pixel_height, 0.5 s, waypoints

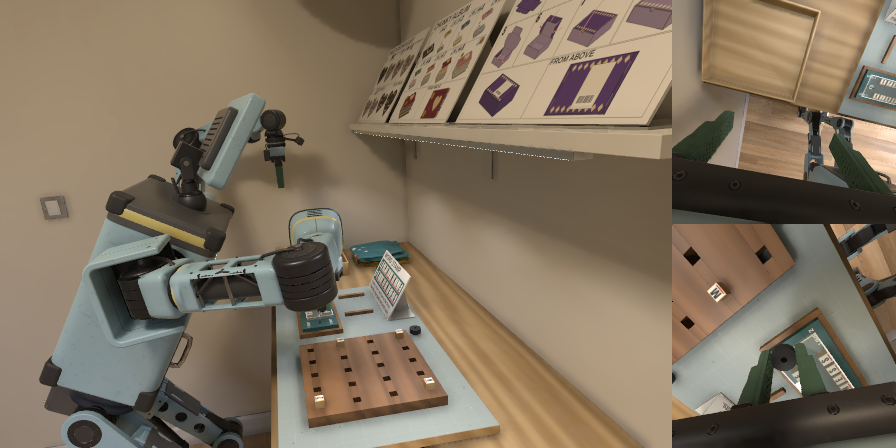R -71 451 993, 0 100 0, -96 0 26, 26. L -208 202 1473, 0 100 0, 16 0 -99, 110. Base. Camera 554, -2 24 97, 100 8 0

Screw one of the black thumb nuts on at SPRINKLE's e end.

R316304099501487501492 L280181352 B500500500
